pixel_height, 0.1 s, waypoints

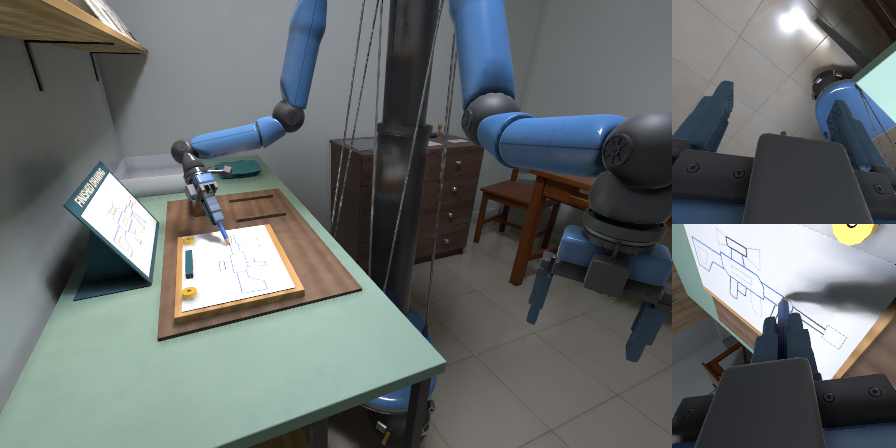R -327 384 871, 47 73 -49, -51 68 52, 11. L 311 292 335, 0 100 0, -80 0 60, 94. Base. Camera 481, 0 41 91, 100 -1 0

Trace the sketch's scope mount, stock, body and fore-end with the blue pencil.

R216218095502500501489 L580327189 B500500500
